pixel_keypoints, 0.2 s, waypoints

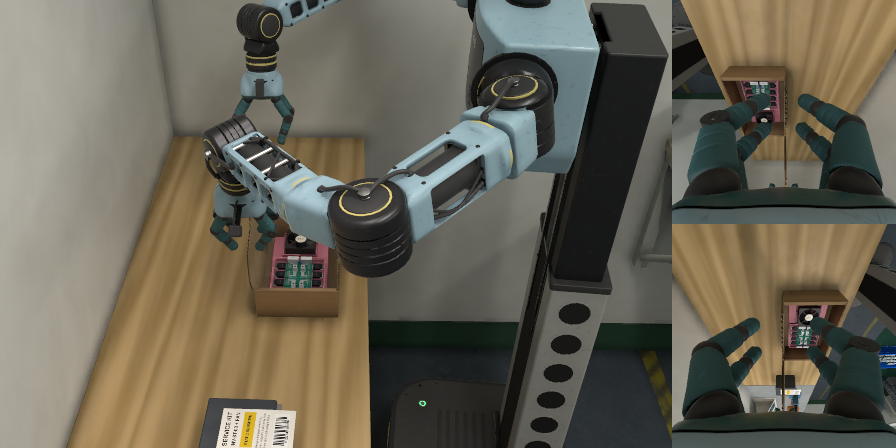R -144 -180 1519, 0 90 44, 100 1 -2, 51, tips 19 -32 131, 19 35 131, -19 35 132, -19 -35 131. L -149 19 1272, 1 62 79, -100 -1 2, 28, tips 19 22 131, 19 -22 131, -19 -22 131, -19 22 131. Base. Camera 1045, 0 -78 -63

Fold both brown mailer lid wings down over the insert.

R426297508416383507442383507t500508500i500489500m500488500r500512500 L405461517400529516425529516t500500500i500500500m500500500r500500500
